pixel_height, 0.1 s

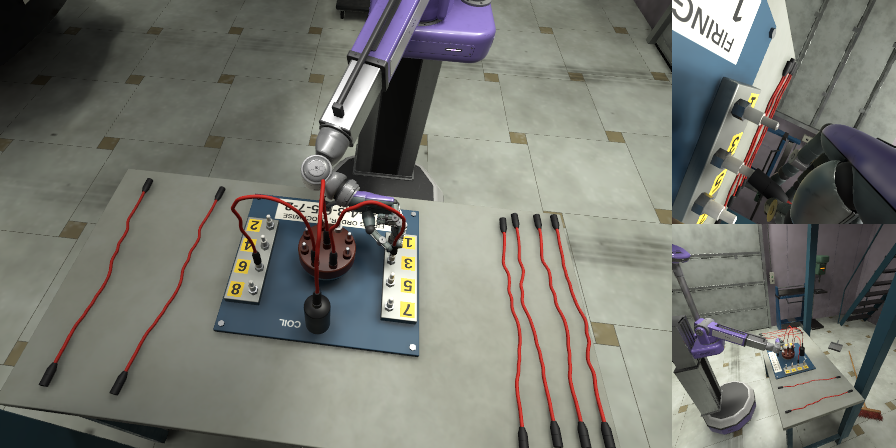R 142 726 457, 34 32 -88, 93 -1 36, 7, tips 16 35 122, 23 61 123, 1 54 123, -8 29 64, -17 31 56. Base. Camera 823, 2 82 57, 100 -2 0

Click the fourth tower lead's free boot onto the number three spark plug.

R393243095499500502493t503531484i498484495m504485492r500500498l500500501 B500500500
